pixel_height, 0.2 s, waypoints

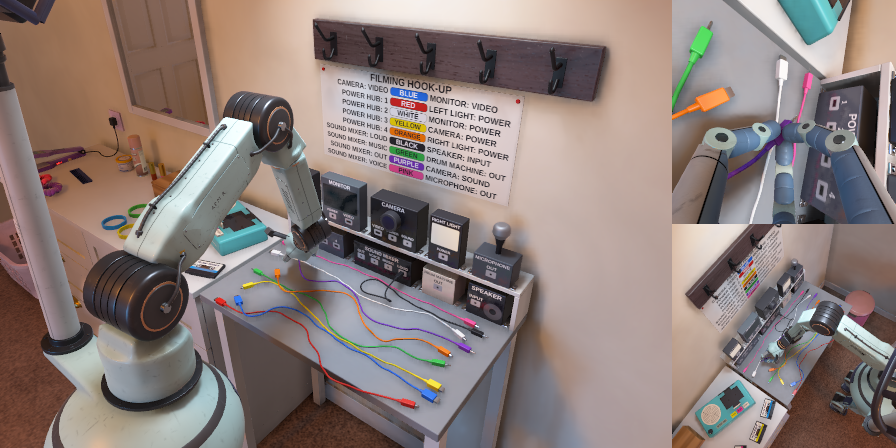R -144 803 1217, -24 67 70, 71 -37 60, 7, tips 0 -13 146, 6 3 143, -13 7 146. Base. Camera 863, -2 51 86, 100 4 0

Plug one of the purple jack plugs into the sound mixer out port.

R302251061501518501493t500503498i499499500m503495497 B500500500
